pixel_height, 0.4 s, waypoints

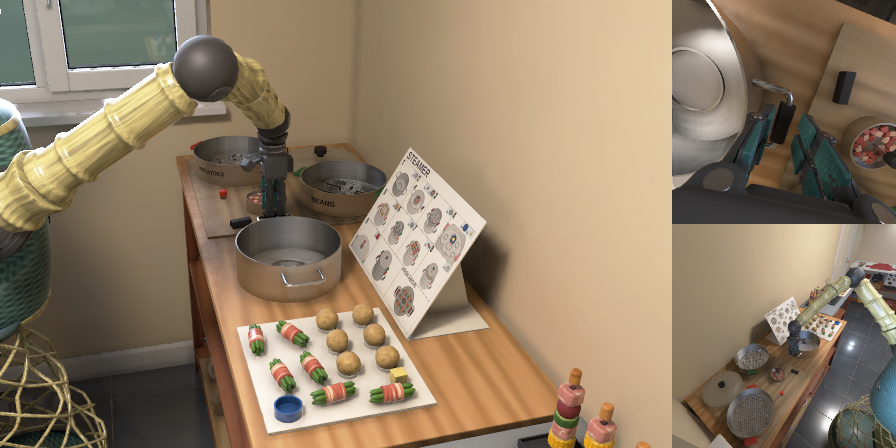R -136 823 1712, 0 100 1, -29 -1 96, 32. Base. Camera 927, 1 45 89, 100 -3 0

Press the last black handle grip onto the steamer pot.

R252190126500487500511
